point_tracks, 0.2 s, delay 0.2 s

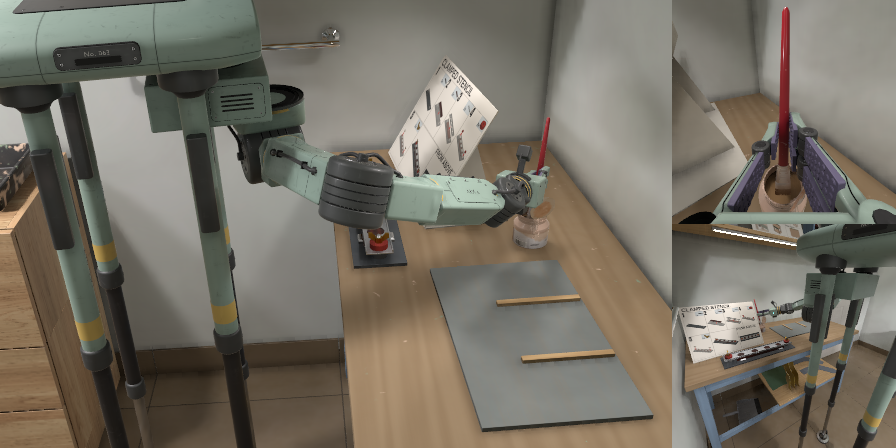R 413 -96 1486, 51 -24 83, 86 21 -47, 12. Base. Camera 809, -4 -87 -49
0: (519.0, 187.8, 1.387)
1: (528.8, 174.9, 1.494)
2: (544.2, 177.7, 1.479)
base: (0.000, 0.000, 0.000)

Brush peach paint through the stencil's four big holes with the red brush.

0: (519.9, 181.8, 1.383)
1: (532.5, 170.0, 1.488)
2: (542.3, 171.7, 1.478)
